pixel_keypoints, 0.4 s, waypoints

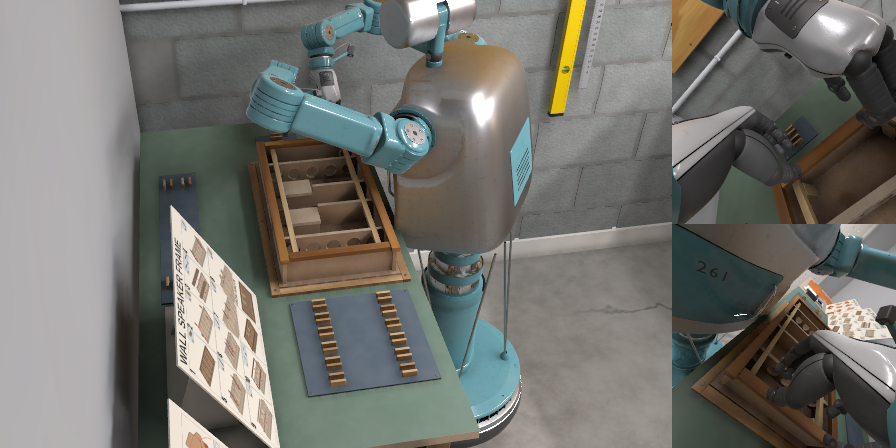R -12 -257 2099, 0 79 61, 17 60 -78, 24, tips 15 27 125, 22 66 125, 4 67 126. L -129 -246 2084, 0 79 61, 17 61 -78, 25, tips 15 -26 125, 21 -67 125, 4 -67 126. Base. Camera 1197, 1 -79 -61

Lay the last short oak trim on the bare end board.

R506249473505309472508320475t500500500i500500500m500500500 L459252474461324476458313473t500500500i500501500m500500500 B500500500
